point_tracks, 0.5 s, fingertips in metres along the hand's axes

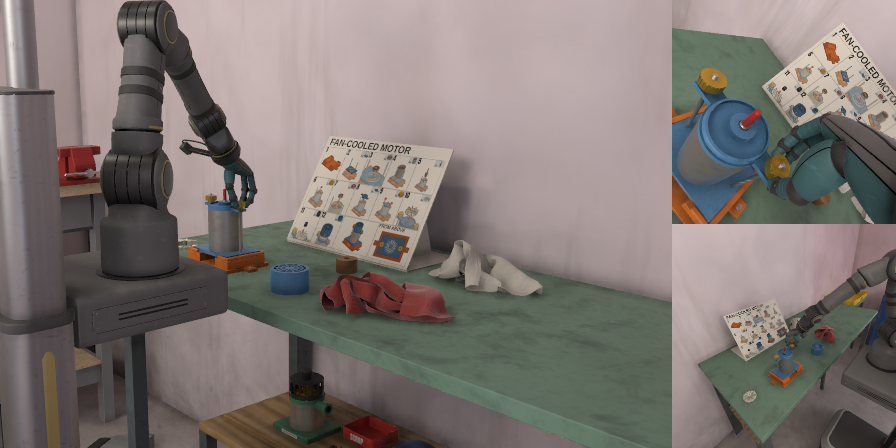R -215 -46 1801, -2 98 19, 61 -14 78, 16, tips 8 26 103, 20 54 104, 5 54 105. Base. Camera 463, 1 -98 -20
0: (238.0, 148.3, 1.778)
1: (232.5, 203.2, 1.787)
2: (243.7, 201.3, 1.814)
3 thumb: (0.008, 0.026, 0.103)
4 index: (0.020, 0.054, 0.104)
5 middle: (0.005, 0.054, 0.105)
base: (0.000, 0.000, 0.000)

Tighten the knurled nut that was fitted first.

0: (238.1, 147.5, 1.778)
1: (234.8, 201.8, 1.796)
2: (242.7, 201.0, 1.807)
3 thumb: (0.018, 0.053, 0.091)
4 index: (0.018, 0.041, 0.100)
5 middle: (0.004, 0.039, 0.098)
